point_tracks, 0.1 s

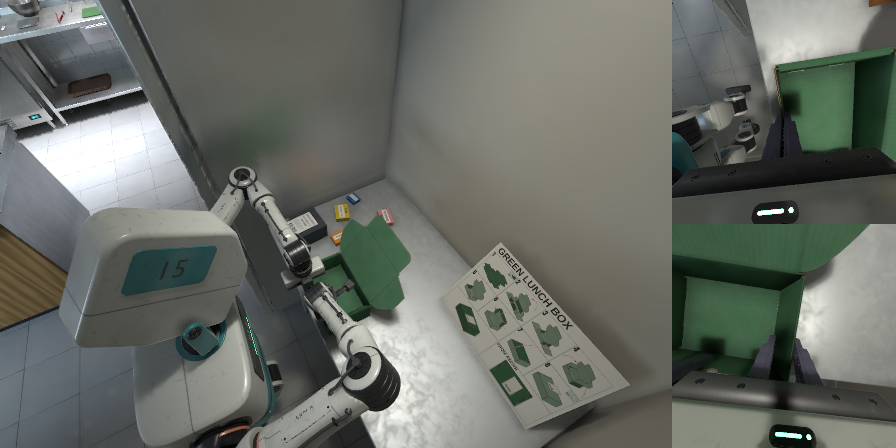R 14 318 1053, 23 49 84, 44 72 -54, 31. L -90 238 1113, 8 60 80, 90 -38 20, 2. Base. Camera 1066, -4 -62 -78
0: (330.5, 309.9, 0.952)
1: (335.9, 312.8, 1.067)
2: (342.8, 326.5, 1.039)
10: (303.5, 275.1, 1.017)
11: (311.9, 290.0, 1.115)
12: (306.1, 292.7, 1.111)
base: (0.000, 0.000, 0.000)

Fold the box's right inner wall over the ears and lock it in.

0: (328.8, 312.0, 0.968)
1: (336.5, 316.4, 1.078)
2: (341.9, 327.3, 1.055)
10: (303.6, 275.3, 1.018)
11: (311.7, 290.3, 1.115)
12: (306.5, 292.7, 1.111)
